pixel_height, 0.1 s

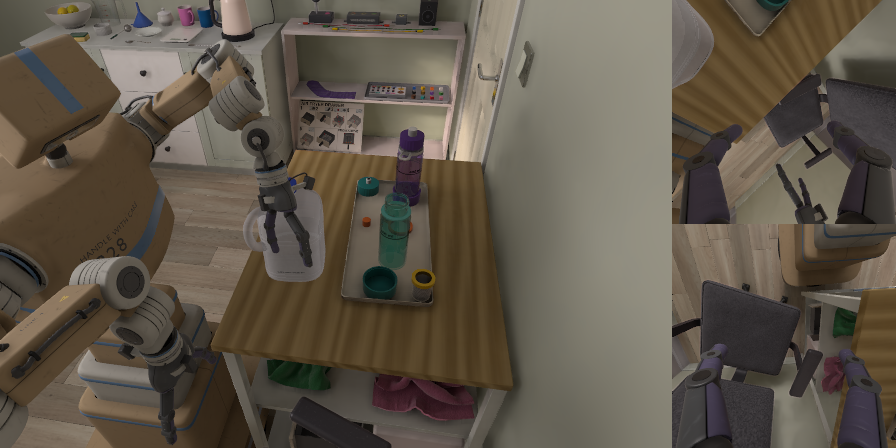R -274 735 384, 5 100 2, 25 -3 97, 126, tips 0 -74 146, 0 74 147. L -108 619 620, 15 93 -34, 64 -36 -68, 100, tips 0 59 146, 0 -58 147. Base. Camera 847, -2 66 75, 100 3 0

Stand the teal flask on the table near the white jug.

R191394112 L311233246480481500502t500500500i500498500 B500500500
